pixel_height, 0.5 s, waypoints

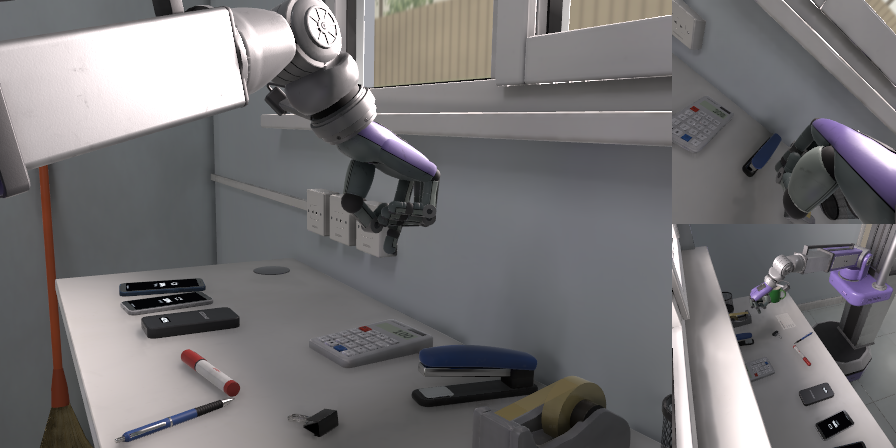R 56 132 696, 0 100 0, 91 0 43, 0, tips 21 45 80, 18 49 119, 6 36 87, -8 31 78, -20 32 71. Camera 314, 0 16 99, 100 0 0

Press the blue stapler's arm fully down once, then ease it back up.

R384241186500500500500t500501501i500500500m500500500r500500500l500500501
